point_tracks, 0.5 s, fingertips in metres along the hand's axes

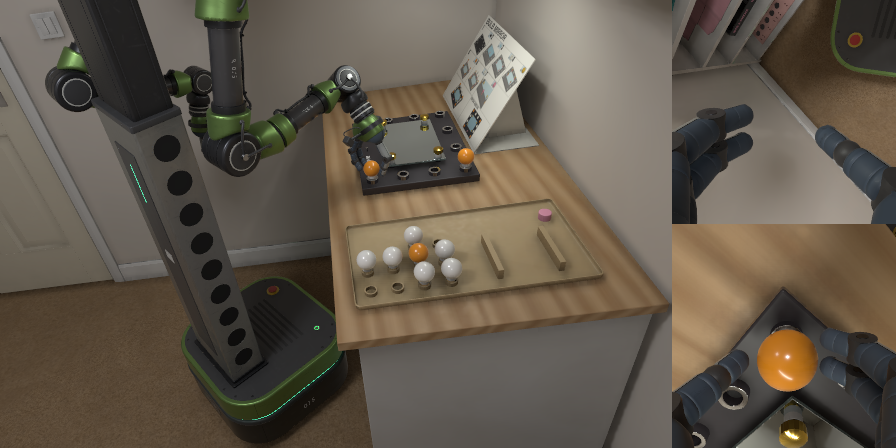R 97 -153 1371, 12 78 61, -75 -33 58, 52, tips 0 -35 145, 12 34 146, -12 34 146. L -357 -247 1635, 41 54 74, -65 74 -19, 46, tips 0 32 145, 12 -31 147, -12 -30 147. Base. Camera 1594, -12 -79 -61
0: (367.1, 126.5, 1.298)
1: (381.5, 170.0, 1.351)
2: (360.5, 162.8, 1.392)
3 thumb: (0.000, -0.035, 0.145)
4 index: (0.012, 0.034, 0.146)
5 middle: (-0.012, 0.034, 0.146)
10: (201.9, 120.6, 1.547)
11: (217.2, 153.5, 1.629)
12: (231.2, 139.0, 1.642)
13 thumb: (0.000, 0.032, 0.145)
14 index: (0.012, -0.031, 0.147)
15 middle: (-0.012, -0.030, 0.147)
base: (0.000, 0.000, 0.000)

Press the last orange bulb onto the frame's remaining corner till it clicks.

0: (379.8, 109.9, 1.257)
1: (392.3, 154.9, 1.313)
2: (373.7, 149.1, 1.348)
3 thumb: (0.000, -0.025, 0.143)
4 index: (0.012, 0.027, 0.145)
5 middle: (-0.012, 0.026, 0.145)
10: (201.9, 120.6, 1.547)
11: (217.1, 153.6, 1.629)
12: (231.1, 139.1, 1.642)
13 thumb: (0.000, 0.033, 0.146)
15 middle: (-0.012, -0.031, 0.146)
